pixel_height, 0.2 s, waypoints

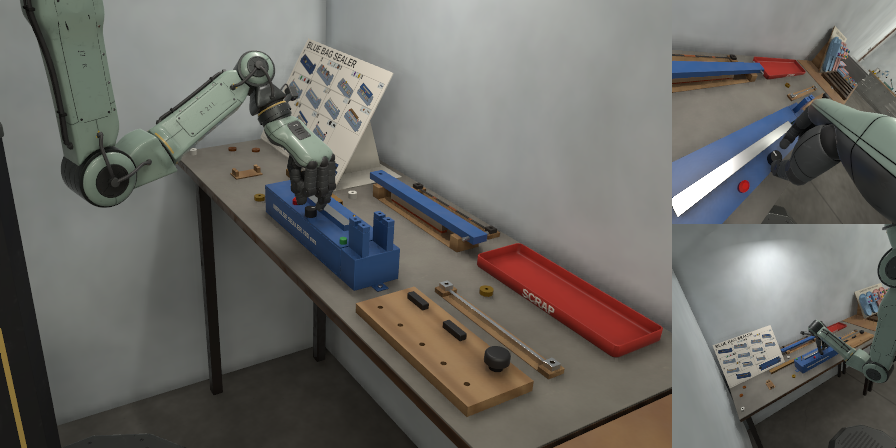R -40 570 1292, 0 100 1, 80 1 -60, 11, tips 20 35 149, 21 79 150, 8 52 89, -13 48 79. Base. Camera 671, 1 43 90, 100 -2 0

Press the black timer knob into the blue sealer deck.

R309197102499500500494t499506500i500495500m500500501r500500501
